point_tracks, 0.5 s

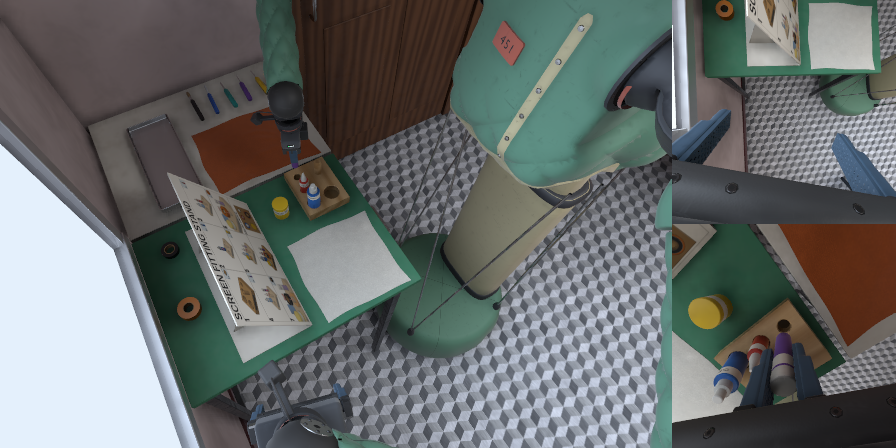R -118 -193 1184, 0 49 87, -8 -87 49, 20. L -55 273 647, -10 10 99, 97 -22 12, 110. Base. Camera 1880, 0 -48 -87
0: (288.7, 124.4, 1.079)
1: (293.2, 159.6, 1.174)
2: (292.7, 148.5, 1.194)
10: (300.7, 432.2, 0.528)
11: (340.1, 390.3, 0.655)
12: (256.9, 413.6, 0.639)
base: (0.000, 0.000, 0.000)

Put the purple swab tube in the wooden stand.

0: (289.7, 134.1, 1.110)
1: (293.9, 164.9, 1.210)
2: (293.6, 159.3, 1.220)
10: (300.3, 433.1, 0.528)
11: (339.7, 391.0, 0.655)
12: (256.5, 414.2, 0.639)
base: (0.000, 0.000, -0.001)
